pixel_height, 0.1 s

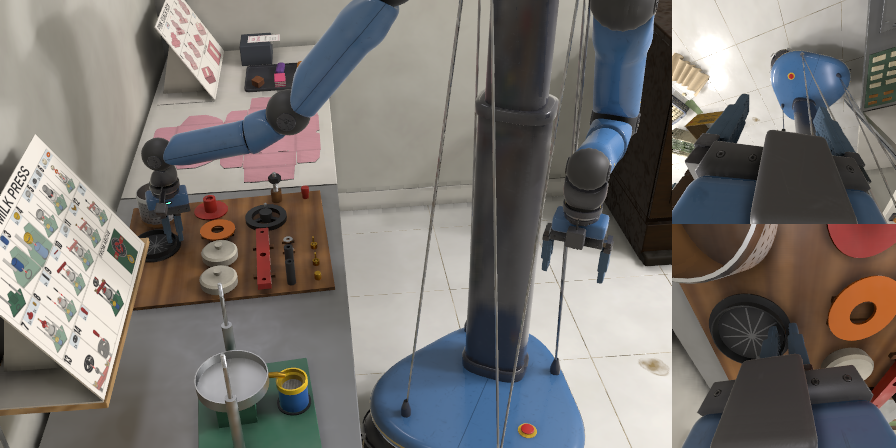R -447 1081 1557, 0 100 0, 97 0 26, 16. L 411 961 1214, 0 100 0, -90 0 43, 94. Base. Camera 1115, -3 57 82, 100 5 0

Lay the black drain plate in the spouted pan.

R174235033 L573267154 B500500500
